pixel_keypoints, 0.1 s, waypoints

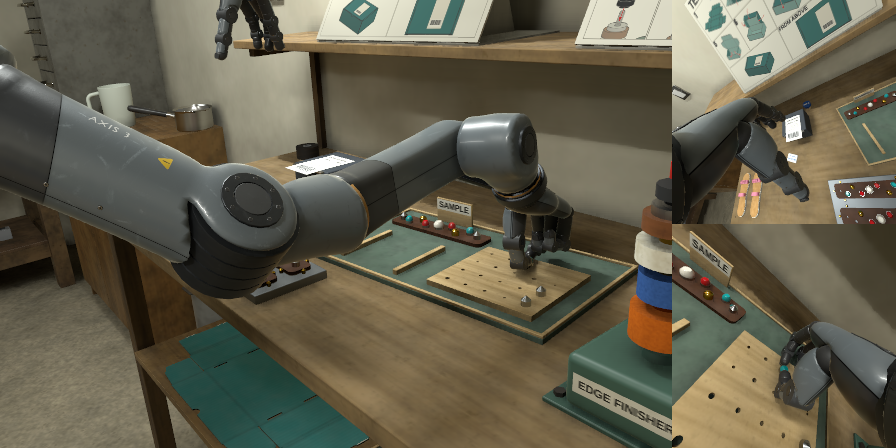R 270 56 862, 8 93 35, 73 -29 61, 0, tips 17 33 107, 25 57 109, 6 44 71, -13 40 63. L -134 -272 954, 8 93 35, -57 33 -75, 96, tips 17 13 122, 29 -106 123, 6 -107 125, -18 -107 121. Camera 392, -8 -93 -35

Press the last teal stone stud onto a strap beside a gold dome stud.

R694430498689556499695551496t501503500i500496499m500500496r500500496 L402123500
